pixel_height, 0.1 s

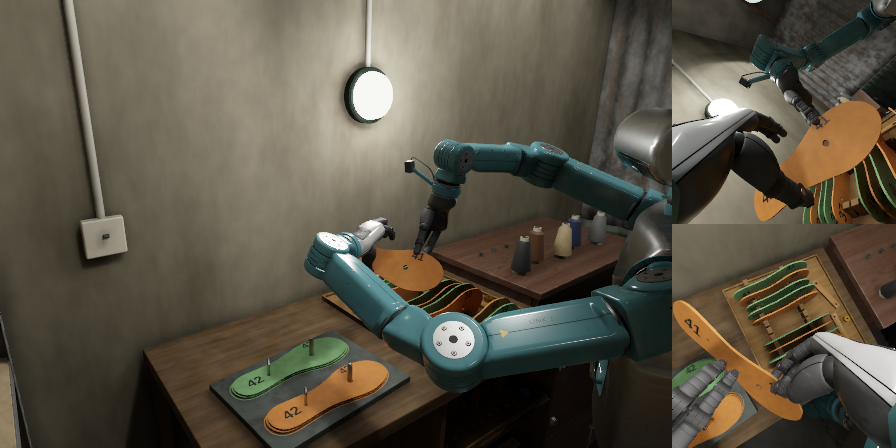R 188 377 990, -46 72 -52, 31 68 66, 0, tips 16 40 124, 24 54 125, 7 53 125. L 97 377 968, 29 70 65, -42 70 -58, 86, tips 16 4 124, 24 -97 125, 6 -97 125. Base. Camera 614, 0 30 95, 100 0 0

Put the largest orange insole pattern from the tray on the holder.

R418250237500500500501t501518493i498492497m499493497 L379255231501501500501t500500500i500500500m500499500 B500500500
